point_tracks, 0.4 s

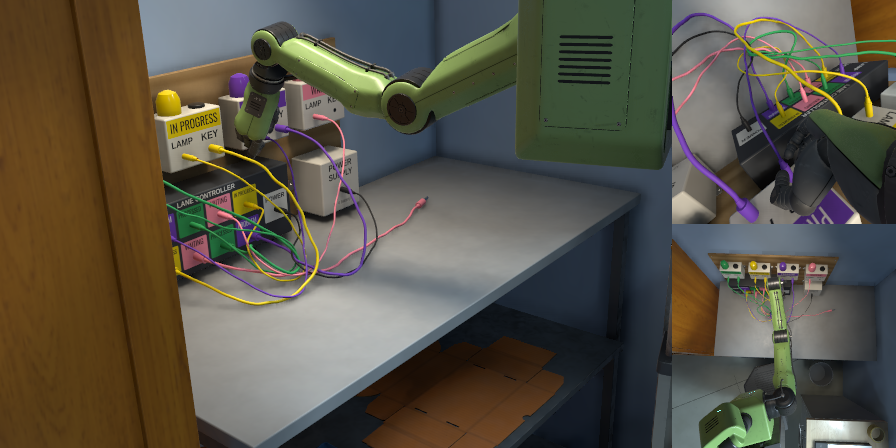R -139 -166 1598, 0 27 96, -45 86 -24, 9, tips 17 30 106, 18 64 108, 7 43 74, -10 40 69. Base. Camera 1455, -6 -93 -36
0: (257.7, 112.9, 1.483)
1: (266.9, 131.5, 1.602)
2: (260.0, 143.8, 1.595)
3: (0.017, 0.030, 0.106)
4: (0.018, 0.064, 0.108)
5: (0.007, 0.043, 0.074)
6: (-0.010, 0.040, 0.069)
base: (0.000, 0.000, 0.000)

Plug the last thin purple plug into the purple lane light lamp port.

0: (260.5, 113.8, 1.480)
1: (270.1, 132.3, 1.599)
2: (262.9, 144.8, 1.592)
3: (0.017, 0.029, 0.107)
5: (0.006, 0.043, 0.074)
6: (-0.010, 0.040, 0.066)
